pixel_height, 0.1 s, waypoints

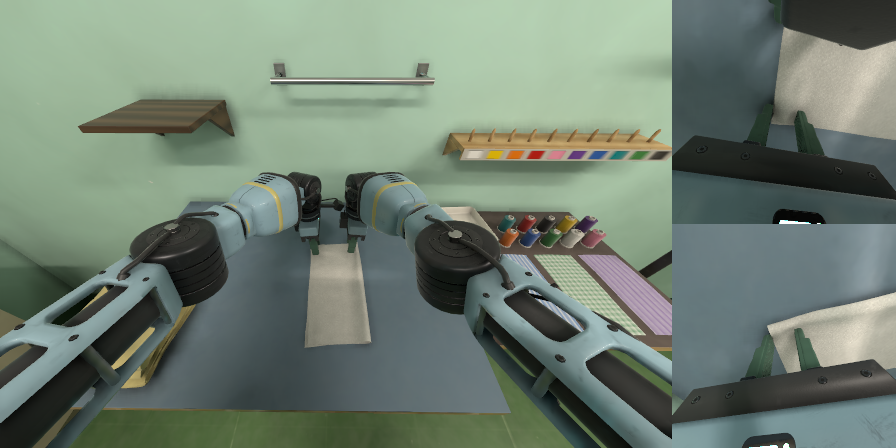R 46 519 464, -10 99 -3, 1 -3 -100, 30. L -62 519 457, 9 99 -5, 1 -5 -100, 32. Base. Head 0 43. Camera 533, 0 68 73, 100 0 0

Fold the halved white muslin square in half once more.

R350244013499499500500 L315246011500501500499 B500500500 E503502
